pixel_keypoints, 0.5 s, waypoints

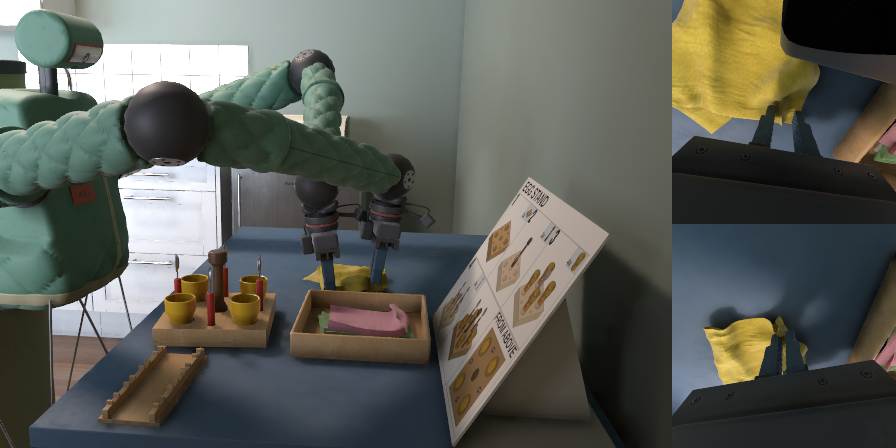R 80 107 1299, -15 97 20, 11 22 -97, 7. L -12 126 1291, 12 97 23, 11 22 -97, 25. Base. Camera 419, 2 -98 -22

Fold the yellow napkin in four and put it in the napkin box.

R548491500537575498539579502 L485508501493599503492590499 B500500500
